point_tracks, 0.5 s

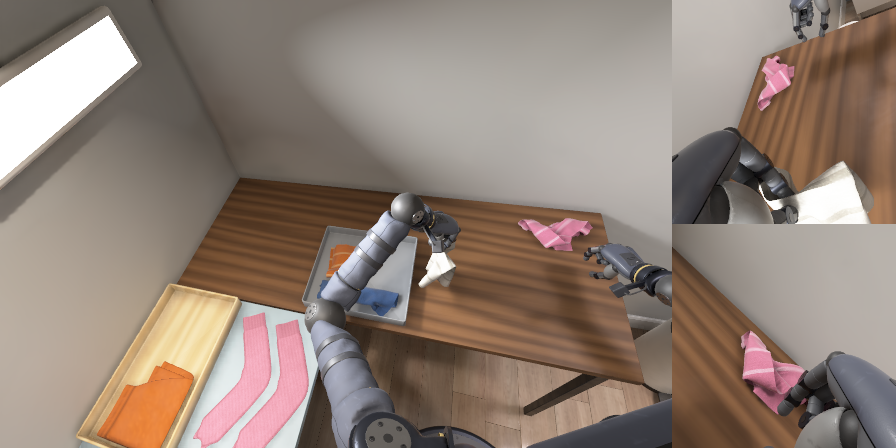R 711 116 924, 4 35 94, -11 -93 35, 17, tips 15 24 124, 15 69 125, 6 43 74, -10 40 66, -22 39 59. L 281 65 889, 10 62 77, -93 33 -15, 0, tips 13 -41 123, 16 -55 124, 6 -45 62, -10 -43 56, -22 -41 51. Base. Camera 972, -14 -61 -78
0: (623.2, 253.2, 0.811)
1: (592.2, 270.9, 0.917)
2: (587.2, 258.0, 0.930)
3: (0.015, 0.024, 0.124)
4: (0.015, 0.069, 0.125)
5: (0.006, 0.043, 0.074)
6: (-0.010, 0.040, 0.066)
7: (-0.022, 0.039, 0.059)
10: (446.7, 218.7, 0.796)
11: (436.2, 248.4, 0.887)
12: (442.8, 245.8, 0.890)
13: (0.013, -0.041, 0.123)
14: (0.016, -0.055, 0.124)
15: (0.006, -0.045, 0.062)
16: (-0.010, -0.043, 0.056)
17: (-0.022, -0.041, 0.051)
base: (0.000, 0.000, 0.000)

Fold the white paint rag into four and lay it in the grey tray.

0: (623.2, 253.1, 0.812)
1: (592.3, 271.0, 0.917)
2: (587.2, 258.0, 0.930)
4: (0.016, 0.069, 0.125)
7: (-0.021, 0.039, 0.059)
10: (421.8, 216.3, 0.810)
11: (414.1, 247.6, 0.897)
12: (419.1, 243.5, 0.905)
13: (0.018, -0.066, 0.110)
14: (0.022, -0.031, 0.112)
15: (0.006, -0.044, 0.063)
16: (-0.010, -0.043, 0.055)
17: (-0.021, -0.041, 0.051)
